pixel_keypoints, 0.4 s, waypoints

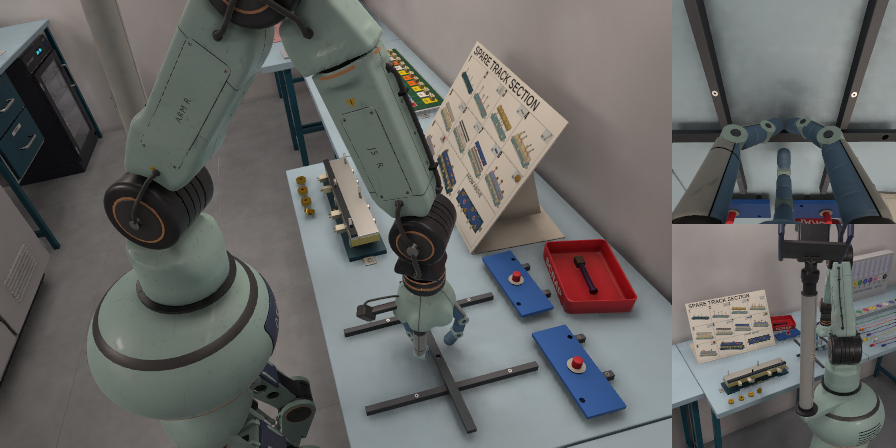R 144 195 765, 13 76 64, 30 -64 71, 24, tips 0 -10 146, 8 5 147, -35 20 147. Base. Camera 677, -13 -76 -63

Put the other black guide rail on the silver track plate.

R586605502586692506590665498t500504500i495497499m504498500 B500500500
